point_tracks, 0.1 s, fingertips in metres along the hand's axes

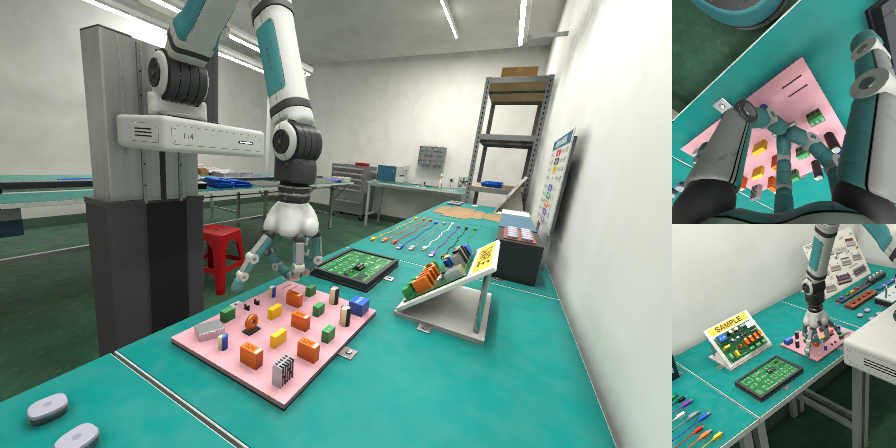R -91 102 585, -9 97 21, 86 18 -47, 3, tips 0 -8 133, 99 -33 139, 6 8 134, -6 9 134, -100 -33 139. Base. Camera 275, 9 -97 -22
0: (291.7, 215.3, 0.560)
1: (283.3, 274.1, 0.591)
2: (292.8, 277.3, 0.580)
3 thumb: (0.000, -0.008, 0.133)
4 index: (0.099, -0.033, 0.139)
5 middle: (0.006, 0.008, 0.134)
6 ring: (-0.006, 0.009, 0.134)
7 little: (-0.100, -0.033, 0.139)
base: (0.000, 0.000, 0.000)

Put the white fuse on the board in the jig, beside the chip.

0: (312.5, 213.7, 0.596)
1: (304.4, 269.3, 0.627)
2: (312.3, 271.8, 0.618)
3 thumb: (0.000, -0.005, 0.131)
4 index: (0.100, -0.033, 0.139)
5 middle: (0.003, 0.004, 0.131)
6 ring: (-0.004, 0.006, 0.131)
